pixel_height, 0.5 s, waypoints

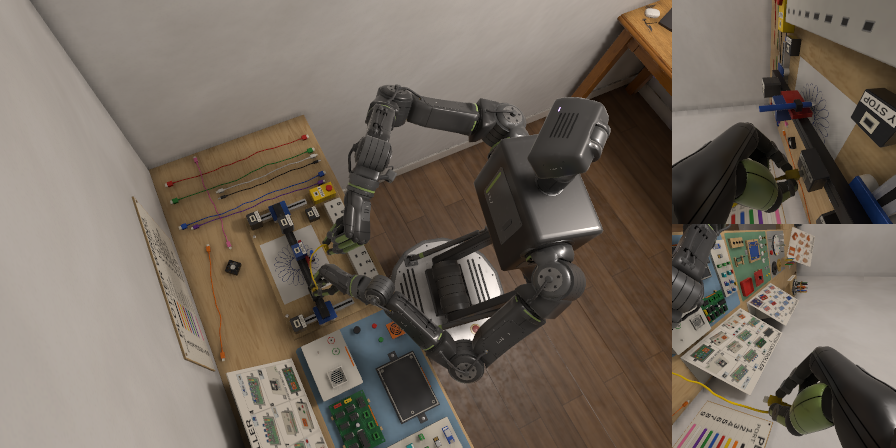R 18 961 344, -70 64 -32, 42 0 -91, 2, tips 16 34 125, 16 56 127, 7 45 65, -10 42 58, -22 41 53. L -20 1319 341, -69 65 -31, 43 3 -90, 1, tips 15 -35 124, 17 -56 126, 6 -45 63, -10 -43 56, -22 -41 51. Base. Camera 1424, 3 92 38, 100 -3 0

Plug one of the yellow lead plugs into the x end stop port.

R329246462500500500499t500509497i502490497m500500500l500500500 L314289102500500499499t504485495i502514495m500501500r500501500l501501501 B500500500
